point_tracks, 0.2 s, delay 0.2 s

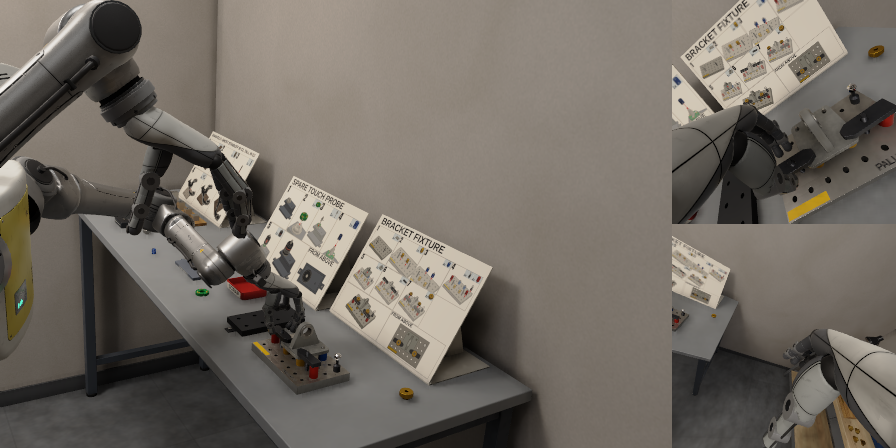R -182 -1 856, -8 95 31, 97 0 23, 104, tips 9 -10 133, 25 112 135, 7 113 135, -11 113 131. L -126 242 1651, -7 95 30, -83 11 -55, 33, tips 14 -26 134, 25 -75 136, 7 -75 135, -11 -43 71. Base. Camera 815, 7 -95 -31
0: (186.9, 124.3, 0.820)
1: (133.0, 221.6, 0.842)
2: (236.6, 222.0, 0.871)
3: (0.009, -0.010, 0.133)
4: (0.025, 0.112, 0.135)
5: (0.007, 0.113, 0.135)
6: (-0.011, 0.113, 0.131)
10: (284.0, 278.8, 1.614)
11: (271.4, 328.2, 1.636)
12: (291.0, 323.9, 1.665)
13: (0.014, -0.026, 0.134)
14: (0.025, -0.075, 0.136)
15: (0.007, -0.075, 0.135)
16: (-0.011, -0.043, 0.071)
base: (0.000, 0.000, 0.000)

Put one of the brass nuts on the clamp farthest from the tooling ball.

0: (186.7, 124.3, 0.819)
1: (132.9, 221.7, 0.842)
2: (236.6, 222.0, 0.870)
10: (275.0, 251.0, 1.642)
11: (262.2, 299.4, 1.667)
12: (282.9, 296.6, 1.691)
13: (0.015, -0.025, 0.134)
15: (0.007, -0.074, 0.135)
16: (-0.011, -0.043, 0.070)
